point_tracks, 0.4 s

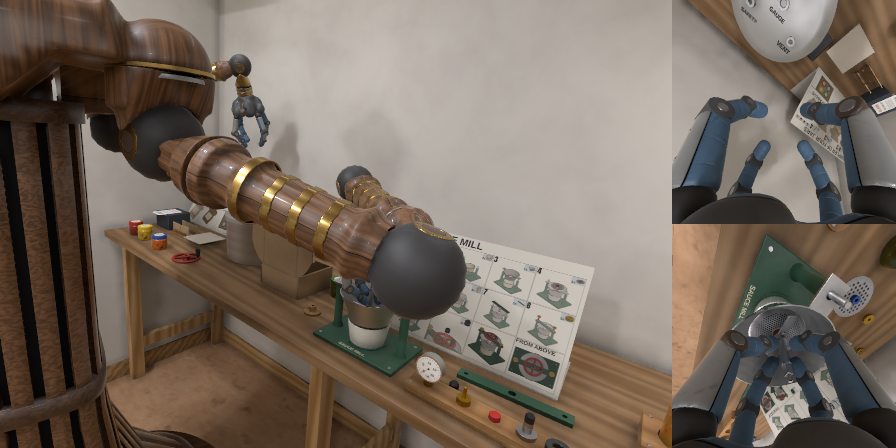R 88 171 923, 17 91 38, 82 -34 46, 29, tips 0 -24 179, 24 0 178, 0 24 178, -24 -1 179. L -334 -340 1528, 6 84 54, -66 44 -61, 69, tips 0 45 179, 45 0 179, 0 -44 179, -44 0 178. Base. Camera 1304, 8 -97 -25
0: (364.3, 249.3, 0.878)
1: (363.3, 296.9, 0.912)
2: (378.6, 288.4, 0.934)
3: (0.000, -0.024, 0.179)
4: (0.024, 0.000, 0.178)
5: (0.000, 0.024, 0.178)
6: (-0.024, -0.001, 0.179)
10: (247.3, 109.7, 1.463)
11: (243.8, 142.7, 1.500)
12: (261.3, 136.1, 1.555)
13: (0.000, 0.045, 0.179)
14: (0.045, 0.000, 0.179)
15: (0.000, -0.044, 0.179)
16: (-0.044, 0.000, 0.178)
base: (0.000, 0.000, 0.000)

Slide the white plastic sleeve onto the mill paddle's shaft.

0: (364.5, 245.9, 0.875)
1: (363.2, 293.9, 0.909)
2: (379.1, 285.2, 0.932)
3: (0.000, -0.025, 0.179)
4: (0.025, 0.000, 0.179)
5: (0.000, 0.025, 0.179)
6: (-0.025, 0.000, 0.179)
13: (0.000, 0.044, 0.179)
14: (0.045, 0.000, 0.178)
15: (0.000, -0.045, 0.178)
16: (-0.044, 0.000, 0.179)
